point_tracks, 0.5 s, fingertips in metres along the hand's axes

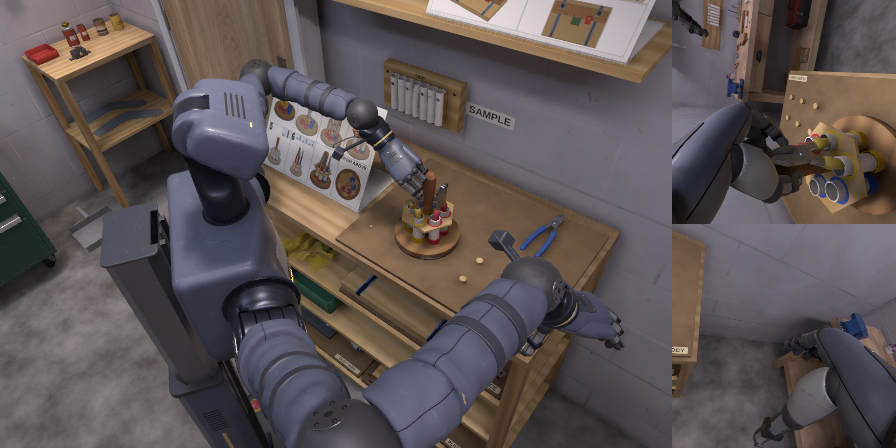R 351 177 771, 9 71 70, 96 -25 13, 96, tips 15 -12 123, 21 106 124, 4 106 125, -13 107 122, -28 104 102. L 193 -85 1213, 58 46 67, -29 -65 70, 20, tips 15 -22 125, 15 -72 125, 6 -44 72, -10 -40 64, -21 -39 56. Base. Camera 1004, -9 -71 -70
0: (583.3, 290.4, 0.686)
1: (528.7, 348.7, 0.763)
2: (596.7, 327.7, 0.778)
3 thumb: (0.015, -0.012, 0.123)
4 index: (0.021, 0.106, 0.124)
5 middle: (0.004, 0.106, 0.125)
6 ring: (-0.013, 0.107, 0.122)
7 little: (-0.028, 0.104, 0.102)
10: (389.4, 161.0, 1.133)
11: (411.4, 183.0, 1.227)
12: (418.1, 193.0, 1.199)
13 thumb: (0.015, -0.022, 0.125)
14 index: (0.015, -0.072, 0.125)
15 middle: (0.006, -0.044, 0.072)
16 ring: (-0.010, -0.040, 0.064)
17 little: (-0.021, -0.039, 0.056)
base: (0.000, 0.000, 0.000)

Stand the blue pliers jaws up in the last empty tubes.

0: (583.2, 290.5, 0.686)
1: (528.6, 348.8, 0.763)
2: (596.6, 327.8, 0.778)
10: (388.6, 134.3, 1.089)
11: (408.0, 160.3, 1.187)
12: (415.8, 169.9, 1.159)
14 index: (0.015, -0.071, 0.125)
15 middle: (0.006, -0.044, 0.075)
16 ring: (-0.010, -0.040, 0.066)
17 little: (-0.021, -0.039, 0.059)
